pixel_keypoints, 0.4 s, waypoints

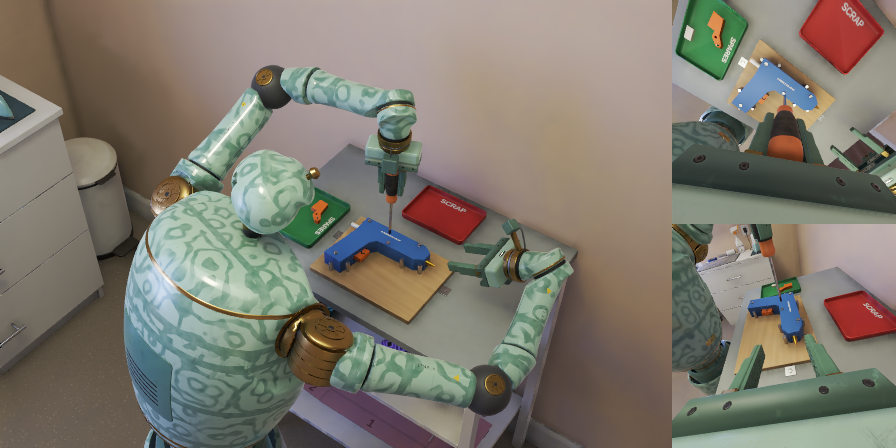R 268 71 1914, -74 -9 67, 59 -56 58, 56. L 119 -77 1921, 0 71 70, 97 17 -18, 29. Base. Camera 1514, 0 -71 -70

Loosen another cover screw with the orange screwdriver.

R672558500 L556381502557449501550442502 B500500500
